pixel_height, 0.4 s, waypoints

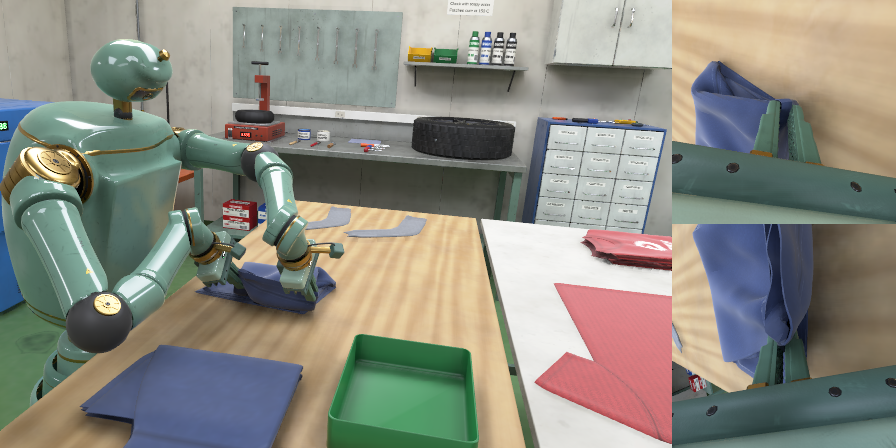R -196 469 1107, 42 74 52, -6 60 -80, 5. L -30 465 1056, 24 82 52, -20 56 -80, 11. Base. Camera 525, 1 28 96, 100 -5 0

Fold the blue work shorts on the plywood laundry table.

R236286048500500500498 L309297052497501500495 B500500500
